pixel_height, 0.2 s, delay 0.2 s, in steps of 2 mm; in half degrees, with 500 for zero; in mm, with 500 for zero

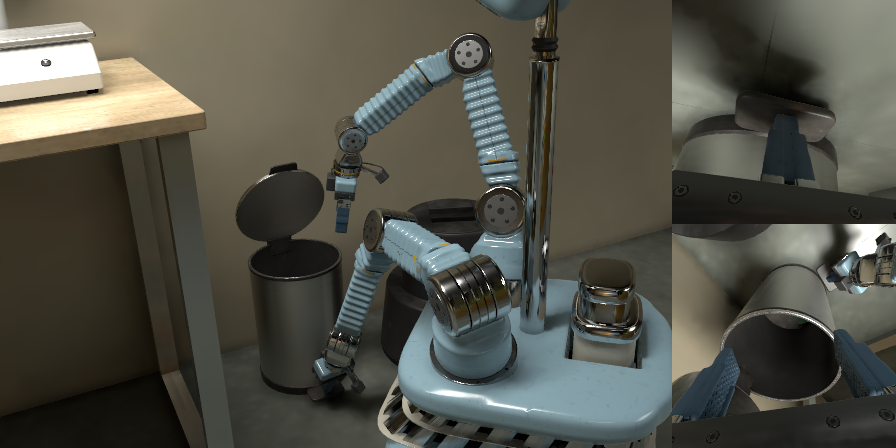R -27 658 1653, -15 98 15, -3 14 -99, 92. L -93 1091 1562, -25 87 43, -87 0 -50, 0. Camera 1131, -2 38 93, 100 6 0

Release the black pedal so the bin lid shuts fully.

R378209246498500497500 L325377033
